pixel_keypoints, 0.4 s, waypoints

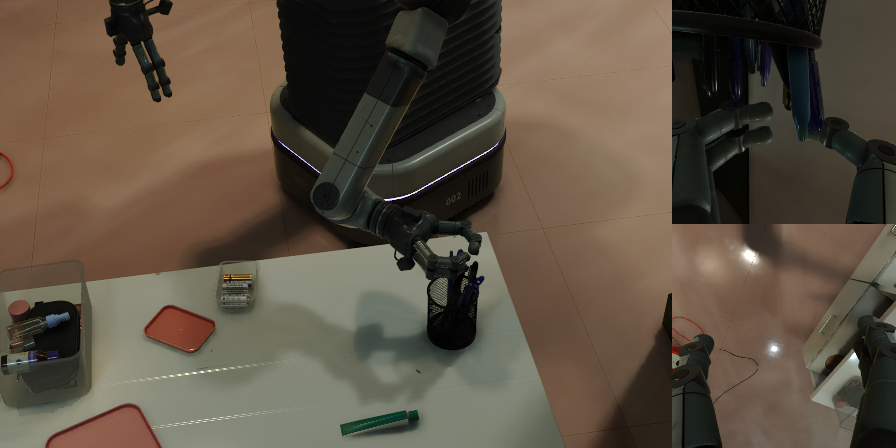R -359 -274 2056, 4 75 66, 62 50 -61, 126, tips 0 -75 146, 12 74 147, -12 74 147. L 218 55 1775, 84 38 -39, 54 -53 65, 19, tips 0 19 129, 12 -17 130, -12 -17 130. Camera 1369, -4 -75 -66

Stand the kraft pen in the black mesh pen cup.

R294191500 L551446485623477486610499484t500500500i500500501m500500500
